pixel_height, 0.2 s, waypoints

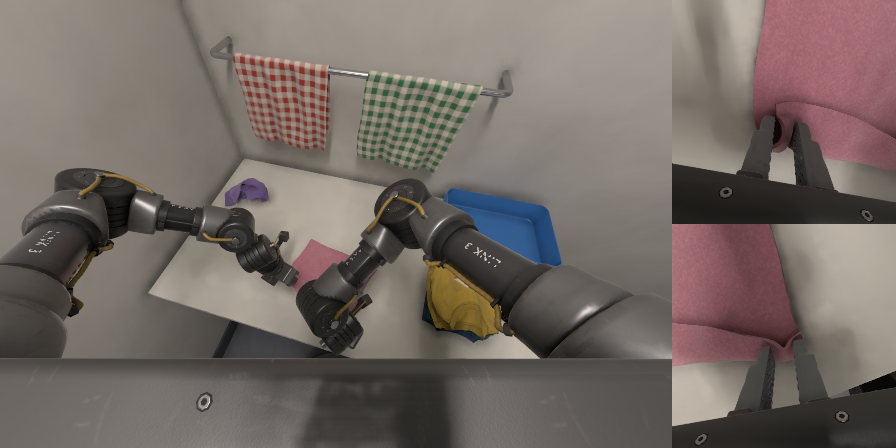R 8 731 156, 0 97 25, 82 14 -55, 20. L -141 732 292, 23 97 9, 82 -14 -55, 20. Base. Head 0 56. Camera 759, 0 83 56, 100 0 0

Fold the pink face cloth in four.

R337323028500500500500 L289278027
